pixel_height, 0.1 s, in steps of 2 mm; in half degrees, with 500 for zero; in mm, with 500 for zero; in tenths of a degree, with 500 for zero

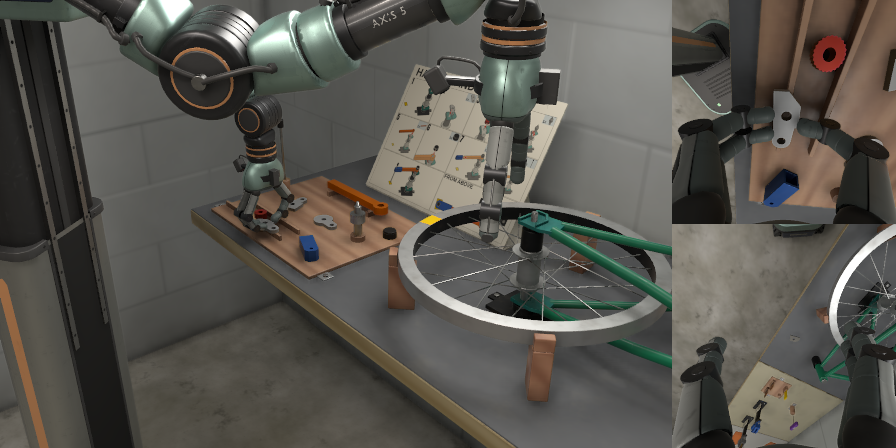R 163 302 679, 0 100 0, 32 0 95, 126, tips 0 -75 146, 12 74 147, -12 74 147. L -153 639 1305, 1 100 0, 73 0 69, 22, tips 0 21 129, 12 -17 130, -12 -17 131. Base. Camera 1461, -1 44 90, 100 2 0

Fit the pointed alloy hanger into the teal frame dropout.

R498194580 L266225411500500500485t500497498i500502500m500503499 B500500500
